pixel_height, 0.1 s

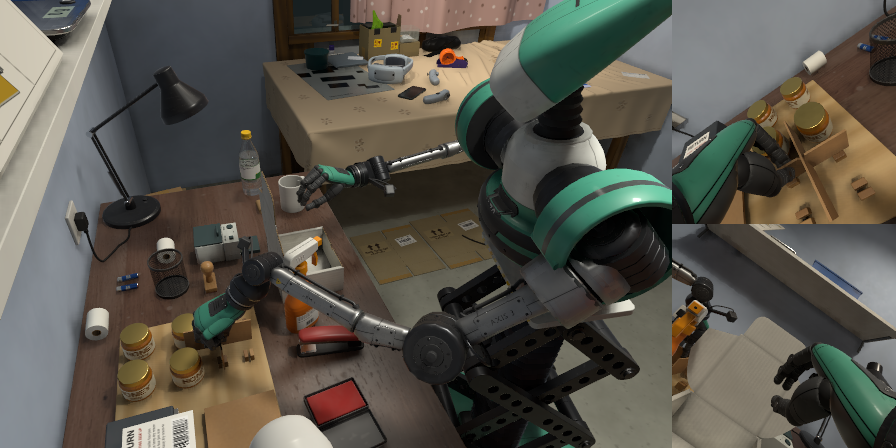R -71 631 967, -72 57 -39, -50 -82 -28, 13, tips 15 33 124, 24 61 125, 7 61 125, -10 40 66, -22 39 59. L -239 746 635, -3 99 10, 95 0 31, 0, tips 15 -39 124, 17 -51 125, 6 -51 124, -10 -40 60, -21 -40 55. Base. Camera 821, 0 58 81, 100 0 0

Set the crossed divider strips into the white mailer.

R306202190500500500501t500500500i500500500m500500500r500500500l501500499 L214323118500501500500t504472487i503516493m499512494r500499498l500500498 B500500500
